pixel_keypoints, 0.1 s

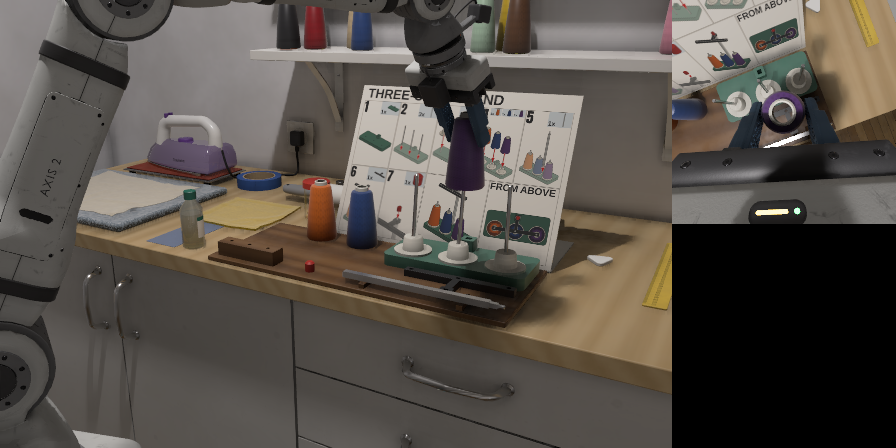R 189 -129 960, 37 73 58, 67 22 -71, 44. Camera 421, -1 -95 -31

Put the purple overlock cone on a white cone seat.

R637244507643349502674355508
